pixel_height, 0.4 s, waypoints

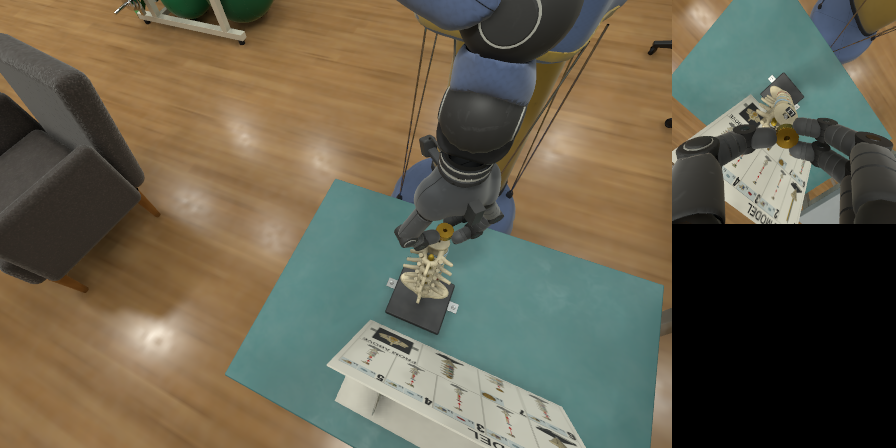R 110 533 266, 0 100 0, 94 0 33, 15, tips 0 -19 157, 15 19 160, -15 17 159. Base. Camera 871, -10 87 49, 99 11 0

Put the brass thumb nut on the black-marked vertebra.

R437235320501500500486t500507497i500491495m500496498 B500500500
